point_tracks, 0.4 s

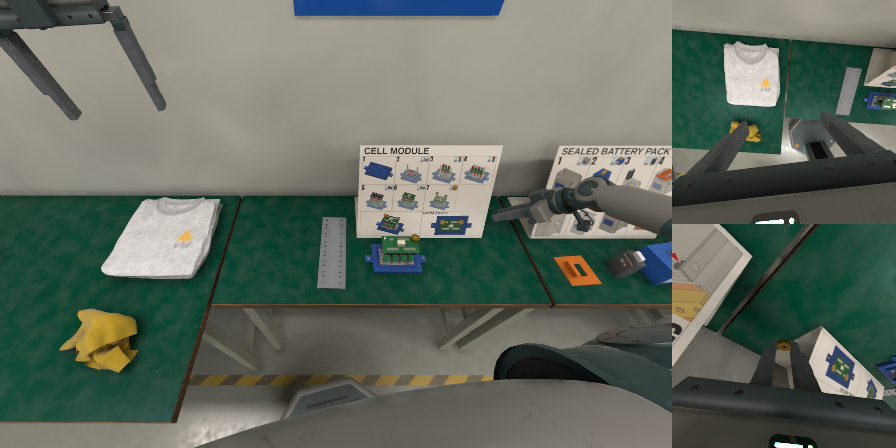R 542 -29 865, -33 16 93, -80 48 -37, 24. L -380 -204 450, 0 61 79, 98 -17 13, 128. Base. Camera 1533, 0 -61 -79
0: (536.4, 206.2, 0.754)
1: (502.2, 211.2, 0.873)
2: (494.7, 217.4, 0.857)
10: (56.2, 19.2, 0.355)
11: (160.7, 99.9, 0.460)
12: (67.4, 109.7, 0.440)
base: (0.000, 0.000, 0.000)

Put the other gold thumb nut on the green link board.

0: (548.0, 220.0, 0.688)
1: (505.8, 226.3, 0.802)
2: (502.8, 229.9, 0.793)
10: (55.8, 19.2, 0.355)
11: (160.6, 99.9, 0.460)
12: (67.2, 109.7, 0.440)
